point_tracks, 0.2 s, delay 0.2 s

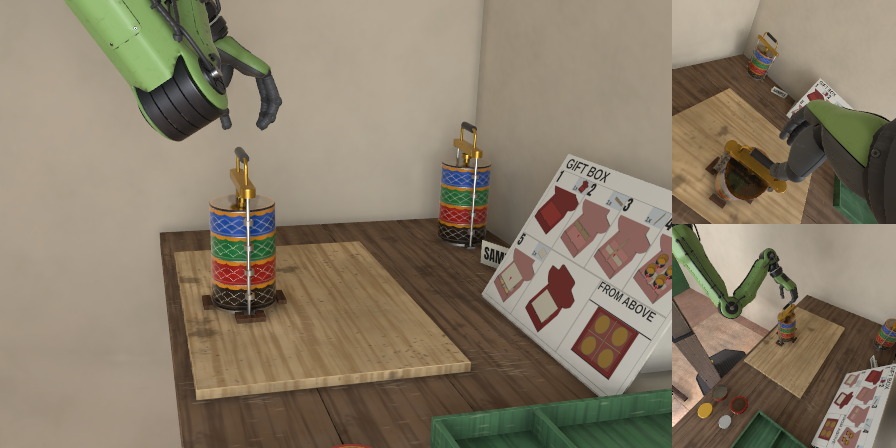R -150 -168 1243, -3 97 25, 92 -7 38, 42, tips 15 19 125, 21 77 126, 4 74 126, -13 72 122. Base. Camera 1322, 2 -96 -28
0: (242.8, 43.9, 1.213)
1: (224.5, 120.0, 1.231)
2: (261.2, 119.2, 1.255)
3: (0.015, 0.019, 0.125)
4: (0.021, 0.077, 0.126)
5: (0.004, 0.074, 0.126)
6: (-0.013, 0.072, 0.122)
base: (0.000, 0.000, 0.000)

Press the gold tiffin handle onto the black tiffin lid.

0: (243.3, 20.6, 1.180)
1: (228.4, 101.8, 1.197)
2: (276.2, 95.3, 1.227)
3: (0.015, 0.009, 0.124)
4: (0.021, 0.084, 0.126)
5: (0.004, 0.084, 0.125)
6: (-0.013, 0.085, 0.122)
